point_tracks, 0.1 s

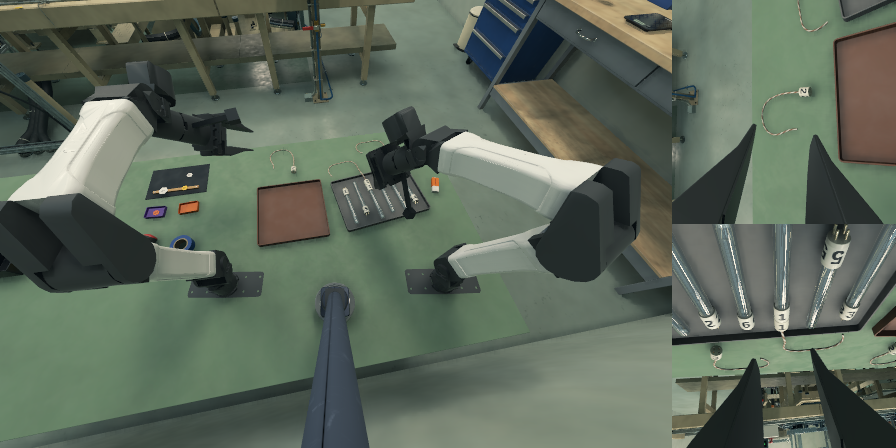R 138 -119 663, -26 -7 96, -88 42 -21, 40. L -220 -211 563, 45 -13 88, -6 98 17, 42. Camera 627, 0 -48 -88
0: (404.1, 177.6, 0.547)
1: (390.1, 178.9, 0.669)
2: (373.0, 186.7, 0.656)
10: (200.8, 127.3, 0.457)
11: (247.7, 152.1, 0.569)
12: (247.5, 126.3, 0.558)

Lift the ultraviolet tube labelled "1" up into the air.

0: (394.5, 180.8, 0.569)
1: (385.6, 180.6, 0.690)
2: (368.0, 187.2, 0.682)
10: (212.4, 111.6, 0.445)
11: (257.2, 139.0, 0.557)
12: (261.5, 112.5, 0.539)
